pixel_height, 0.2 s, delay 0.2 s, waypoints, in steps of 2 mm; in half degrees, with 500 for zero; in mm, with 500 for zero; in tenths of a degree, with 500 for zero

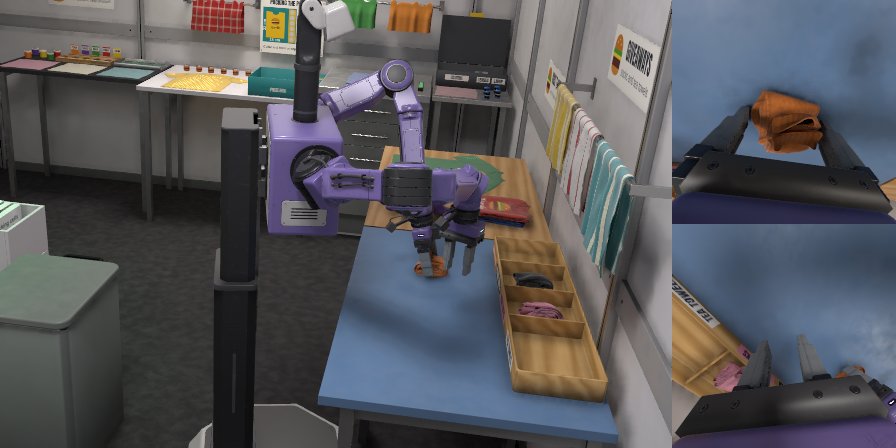R 340 761 1670, 0 100 -1, -83 0 55, 38. L 322 889 1955, 28 96 -7, 25 0 97, 94. Base. Camera 1709, 2 37 93, 100 -6 0

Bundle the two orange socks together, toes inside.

L429264408500500501500 B500500501
